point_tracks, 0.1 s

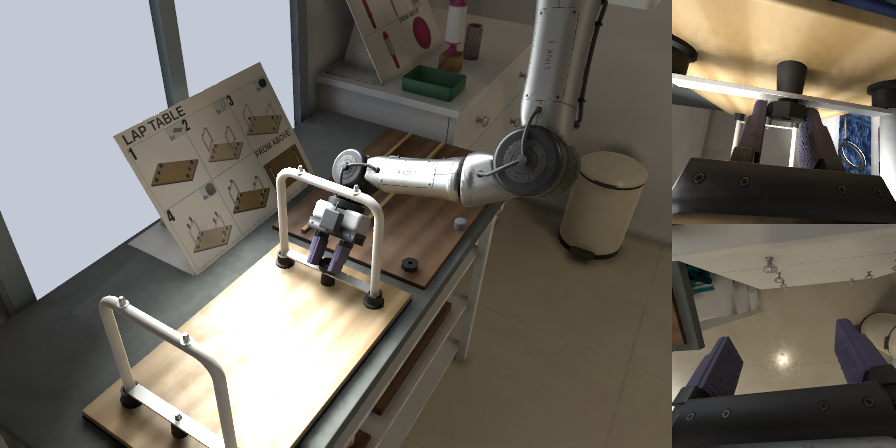R 565 -472 1544, -38 61 70, 46 -53 71, 94. L -19 69 1058, -35 94 0, 85 31 -42, 34. Base. Camera 760, 1 -80 -60
0: (578.7, 5.8, 1.460)
1: (543.7, 51.8, 1.503)
2: (552.3, 38.6, 1.585)
10: (347.3, 199.3, 1.058)
11: (337.0, 266.3, 1.047)
12: (312.1, 256.3, 1.069)
base: (0.000, 0.000, 0.000)

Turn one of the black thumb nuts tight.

0: (578.6, 5.7, 1.460)
1: (543.6, 51.8, 1.503)
2: (552.2, 38.5, 1.585)
10: (352.3, 201.5, 1.053)
11: (327.7, 263.3, 1.053)
12: (319.5, 258.6, 1.064)
